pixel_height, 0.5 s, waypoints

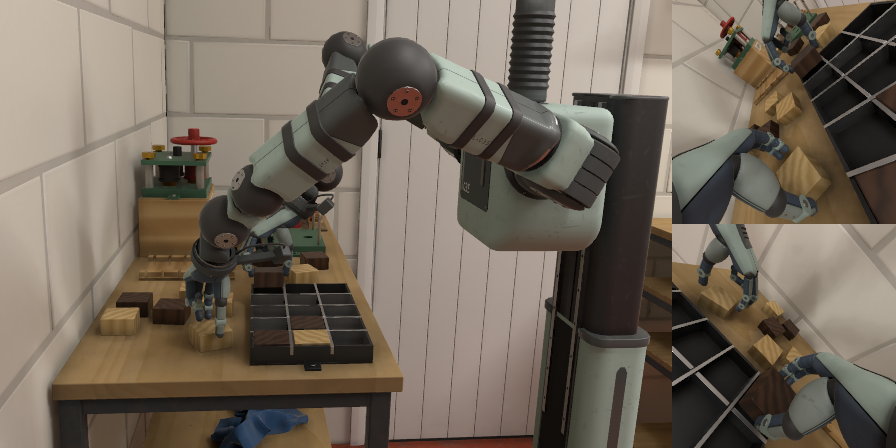R -110 341 1137, 1 100 -9, -99 0 -11, 47, tips 12 9 105, 20 69 105, 5 69 105, -8 36 47. L -177 367 945, -1 100 0, 48 1 -88, 61, tips 13 -2 105, 20 -76 106, 6 -75 106, -8 -34 55. Base. Camera 404, 1 22 98, 100 -3 0

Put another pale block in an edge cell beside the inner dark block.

R267275050505500501486t501515498i499493499m500492498r500500500 L210326028500500500473t500482499i500510500m499510499r500500498 B500500500
